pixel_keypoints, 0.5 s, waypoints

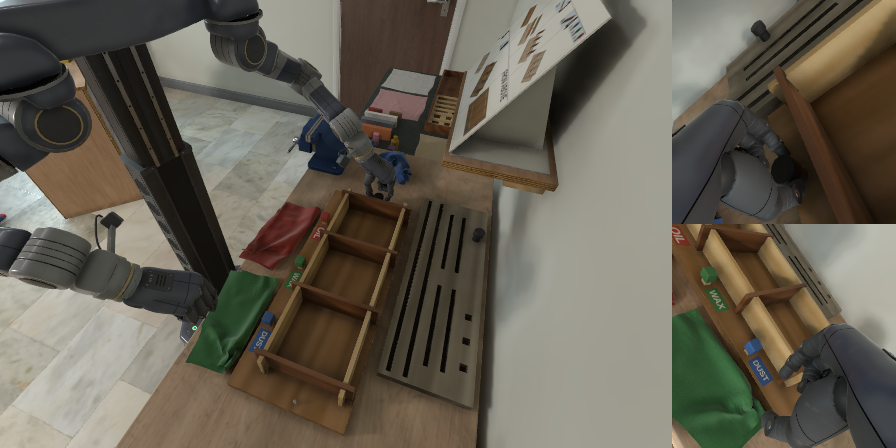R -258 157 610, 4 67 74, 99 -15 8, 22, tips 15 21 124, 15 73 126, 6 43 74, -10 41 66, -22 39 59. L 127 -79 983, 0 68 73, -94 -25 23, 13, tips 16 -28 124, 15 -67 125, 7 -44 69, -9 -41 62, -22 -41 56. Base. Camera 720, 1 -68 -74

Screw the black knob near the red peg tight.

R334570500347629500374622500t500500500i500500500m500500500r500500500l500500500 L545410501538458499545460502t493484497i507515496m500500500r500500500l500500499 B500500500
